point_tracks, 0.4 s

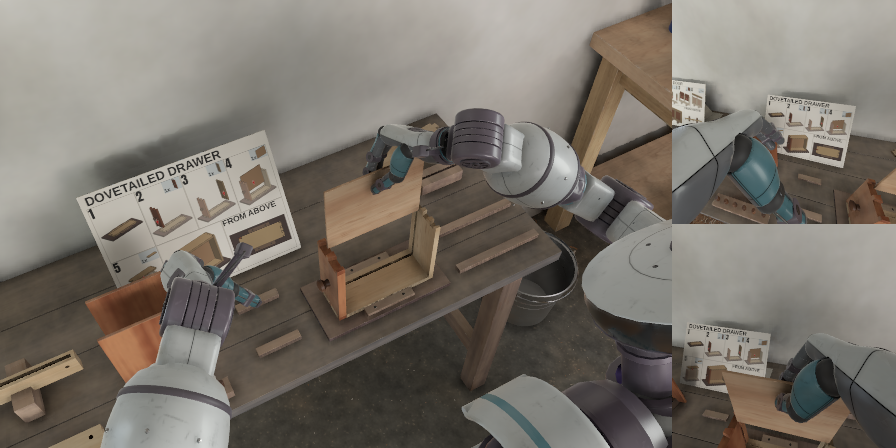R 74 -83 1250, -44 65 62, -37 -76 53, 0, tips 21 45 152, 30 64 155, 6 66 154. L -193 100 1095, 34 21 92, 83 39 -40, 109, tips 21 7 153, 30 -123 155, 6 -123 154. Base. Camera 1266, -3 -62 -79
0: (405.0, 134.0, 1.175)
1: (375.8, 183.6, 1.244)
2: (371.5, 176.0, 1.255)
3: (0.021, 0.045, 0.152)
4: (0.030, 0.064, 0.155)
5: (0.006, 0.066, 0.154)
10: (181.3, 271.8, 0.986)
11: (250.7, 298.8, 1.070)
12: (192.3, 266.3, 1.121)
13: (0.021, 0.007, 0.153)
14: (0.030, -0.123, 0.155)
15: (0.006, -0.123, 0.154)
base: (0.000, 0.000, 0.000)

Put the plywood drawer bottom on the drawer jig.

0: (404.9, 136.7, 1.180)
1: (375.8, 185.9, 1.250)
2: (371.6, 178.4, 1.261)
3: (0.024, 0.058, 0.148)
4: (0.029, 0.056, 0.151)
5: (0.006, 0.063, 0.153)
10: (181.2, 271.8, 0.985)
11: (250.7, 298.8, 1.070)
12: (192.2, 266.3, 1.121)
14: (0.030, -0.122, 0.155)
